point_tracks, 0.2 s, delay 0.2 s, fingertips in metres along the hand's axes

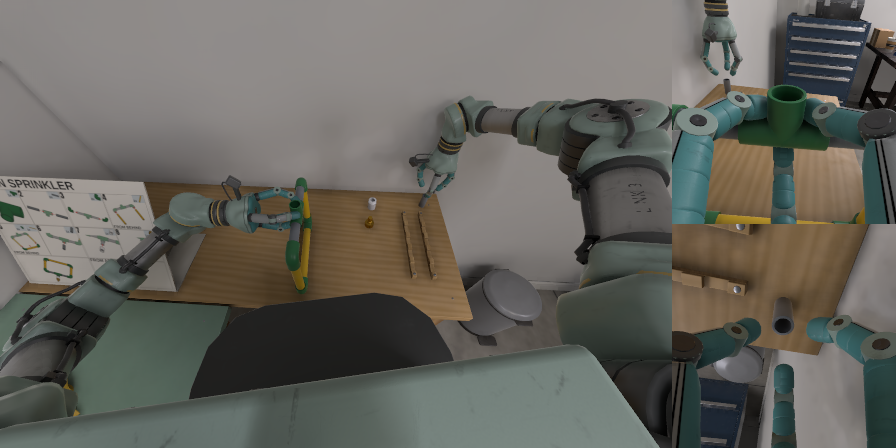R 309 -118 738, 0 60 80, 38 -74 56, 42, tips 0 -29 147, 25 14 147, -25 15 147. L -95 -28 523, 100 -2 6, 6 33 -94, 29, tips 0 23 146, 20 -8 146, -20 -12 146. Base. Head -7 53. Camera 603, 0 -60 -80
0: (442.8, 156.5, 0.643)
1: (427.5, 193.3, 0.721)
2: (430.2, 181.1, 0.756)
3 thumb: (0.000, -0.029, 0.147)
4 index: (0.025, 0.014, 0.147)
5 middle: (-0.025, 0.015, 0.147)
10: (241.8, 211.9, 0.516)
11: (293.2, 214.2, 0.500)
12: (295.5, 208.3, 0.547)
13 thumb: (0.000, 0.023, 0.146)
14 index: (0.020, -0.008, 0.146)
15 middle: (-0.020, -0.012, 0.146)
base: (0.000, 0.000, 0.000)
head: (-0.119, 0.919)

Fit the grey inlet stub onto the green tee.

0: (437.1, 166.8, 0.671)
1: (423.0, 201.3, 0.749)
2: (425.7, 189.0, 0.784)
10: (242.3, 212.4, 0.517)
11: (293.9, 213.8, 0.508)
12: (295.4, 209.7, 0.541)
13 thumb: (0.000, -0.011, 0.125)
14 index: (-0.021, 0.012, 0.112)
15 middle: (0.020, 0.011, 0.113)
head: (-0.121, 0.919)
